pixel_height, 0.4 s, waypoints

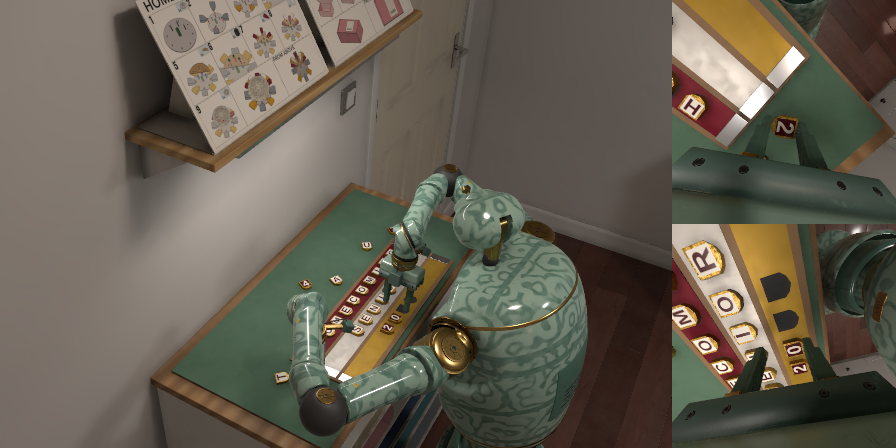R 203 1349 1434, -8 99 -11, 84 0 -55, 51. L 2 1349 1178, 15 99 -1, -1 -1 -100, 34. Base. Camera 1407, 2 61 80, 100 -3 0

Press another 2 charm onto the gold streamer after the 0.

R395272060504523496500 L347346060500574500490 B500500500
